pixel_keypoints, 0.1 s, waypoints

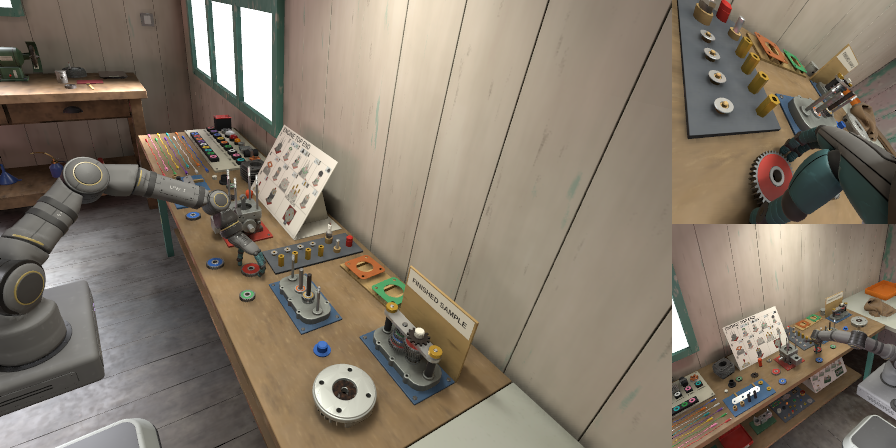R -252 129 1144, -8 86 51, 87 31 -38, 66, tips 12 -1 105, 20 78 105, 5 78 106. Base. Camera 726, 8 -86 -51

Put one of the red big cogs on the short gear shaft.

R413511500404557498425570502t500504500i500493500m500495500 B499501500
